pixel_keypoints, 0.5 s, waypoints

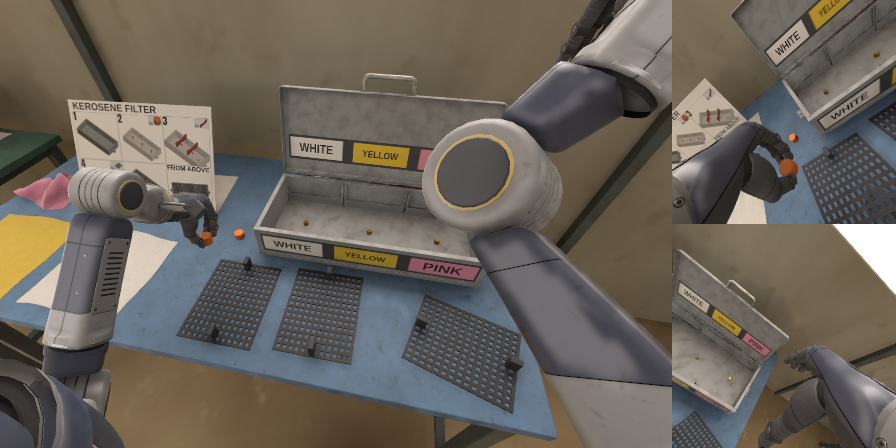R 306 -187 364, 0 71 71, 17 -70 70, 96, tips 15 -12 123, 21 106 124, 4 106 125, -13 107 122, -28 104 102. L -279 26 639, 0 71 71, -18 70 -70, 17, tips 15 -29 124, 24 -61 126, 7 -61 125, -10 -43 56, -22 -42 51. Base. Head 10 45. Camera 615, 0 -70 -71

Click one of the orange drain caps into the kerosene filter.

R825104499770298500731249500 L442394649447462641450453621t503475491i497514495m499511495r500500500l500500500 B500500500
